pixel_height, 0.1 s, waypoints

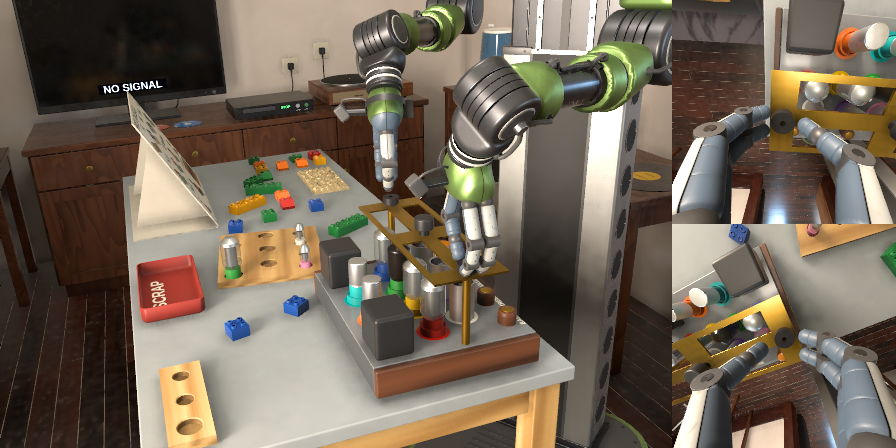R 68 357 1079, 0 100 0, 3 0 100, 33, tips 0 -26 146, 12 24 146, -12 24 146. L 153 385 804, 0 100 0, -27 0 96, 30, tips 0 24 146, 12 -23 147, -12 -23 147. Base. Camera 570, -2 38 93, 100 6 0

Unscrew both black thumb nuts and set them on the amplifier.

R388184199499522500501t500500500i500500500m500500500 L465259179500500500491t500495500i500505500m500505500 B500500500
